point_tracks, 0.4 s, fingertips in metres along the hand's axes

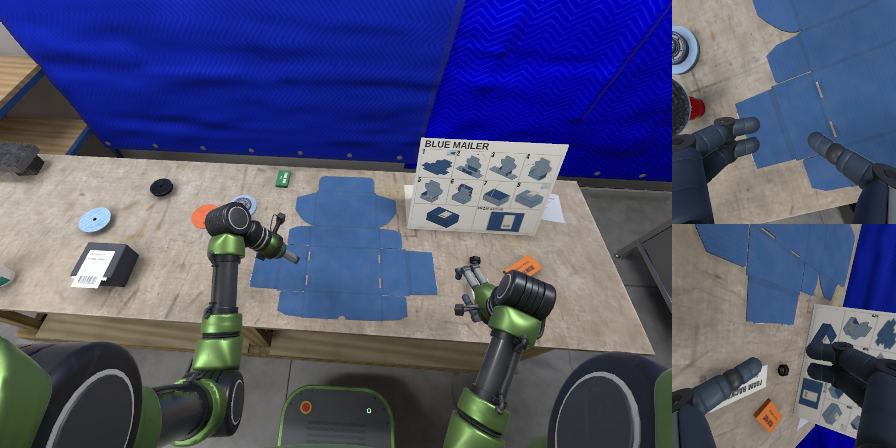R 324 158 796, -15 -18 97, -20 -96 -20, 43, tips 0 -30 130, 12 29 131, -12 30 131. L -163 77 881, 3 23 97, 88 45 -14, 47, tips 0 33 133, 12 -32 134, -12 -32 134. Base. Head 3 57. Camera 1792, 0 -54 -84
0: (490.9, 304.7, 0.679)
1: (462.6, 295.7, 0.803)
2: (459.8, 273.1, 0.790)
3 thumb: (0.000, -0.030, 0.130)
4 index: (0.012, 0.029, 0.131)
5 middle: (-0.012, 0.030, 0.131)
10: (267.1, 243.1, 0.764)
11: (287.7, 255.6, 0.877)
12: (267.3, 244.7, 0.886)
13 thumb: (0.000, 0.033, 0.133)
14 index: (0.012, -0.032, 0.134)
15 middle: (-0.012, -0.032, 0.134)
base: (0.000, 0.000, 0.000)
head: (0.050, 1.000)

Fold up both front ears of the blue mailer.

0: (463.7, 307.7, 0.675)
1: (438.4, 295.6, 0.798)
2: (450.7, 275.9, 0.788)
4 index: (0.012, 0.028, 0.130)
5 middle: (-0.012, 0.028, 0.130)
10: (258.0, 273.1, 0.722)
11: (287.9, 283.8, 0.823)
12: (267.2, 282.8, 0.837)
13 thumb: (0.000, 0.029, 0.129)
14 index: (0.012, -0.028, 0.130)
15 middle: (-0.012, -0.028, 0.130)
